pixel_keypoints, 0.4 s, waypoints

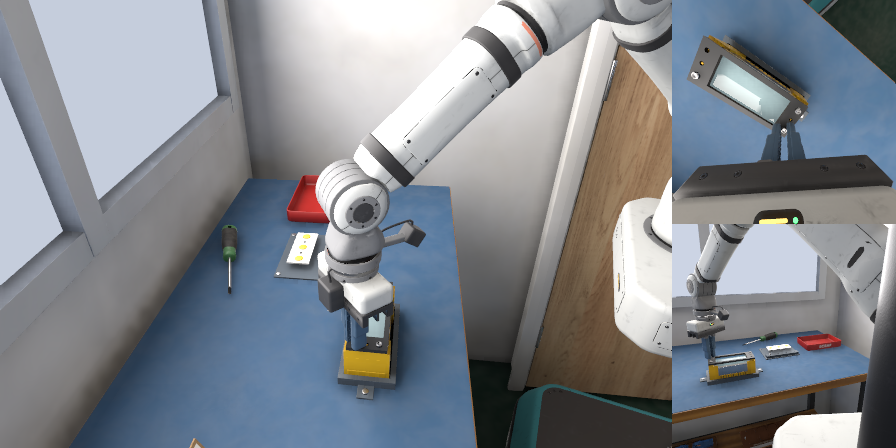R 27 156 664, 4 84 54, 51 45 -73, 8. Camera 1371, -3 -84 -54

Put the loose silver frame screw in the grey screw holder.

R516565499512661492524670508
